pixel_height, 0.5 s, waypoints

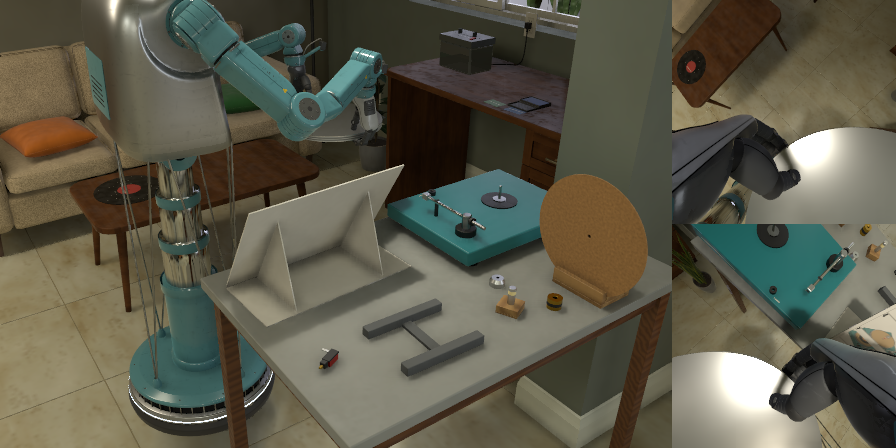R 49 676 1808, -39 70 60, 38 71 -59, 19, tips 15 34 123, 19 69 125, 3 68 124. L -91 676 2024, 38 71 -60, 38 -71 -59, 19, tips 17 -33 123, 22 -67 124, 7 -66 124. Base. Camera 904, -1 47 88, 100 1 0

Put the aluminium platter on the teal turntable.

R355130230497500498485t505528488i500475492m501483491 L308106229503500502485t505472488i498524491m499519490 B657503343
